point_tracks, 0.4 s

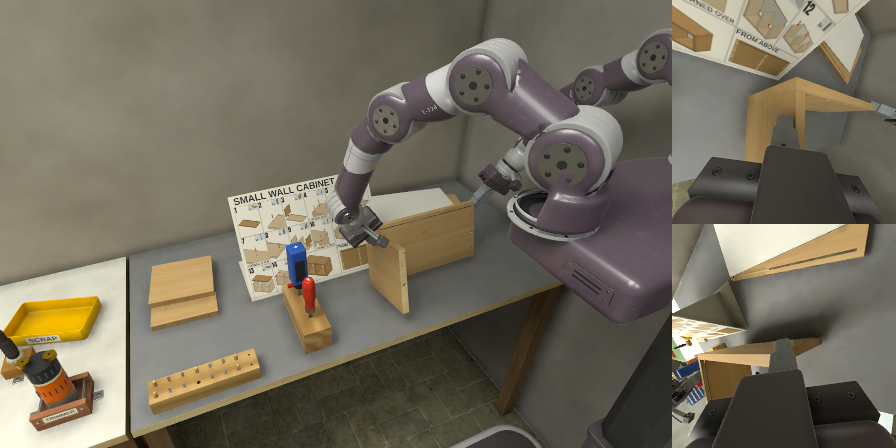R 428 -66 1302, -56 68 47, 82 35 46, 0. L 97 42 1122, 37 36 86, 75 -66 -5, 0. Base. Camera 1659, -2 -82 -57
0: (501.4, 173.1, 1.245)
1: (470.6, 200.5, 1.297)
2: (474.9, 202.9, 1.306)
10: (356.5, 222.4, 1.019)
11: (374.0, 236.2, 1.122)
12: (368.4, 241.1, 1.123)
base: (0.000, 0.000, 0.000)

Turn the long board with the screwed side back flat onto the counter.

0: (489.5, 172.7, 1.287)
1: (460.6, 200.2, 1.335)
2: (464.9, 202.6, 1.343)
10: (350.2, 209.4, 1.059)
11: (368.9, 224.4, 1.159)
12: (363.6, 229.4, 1.160)
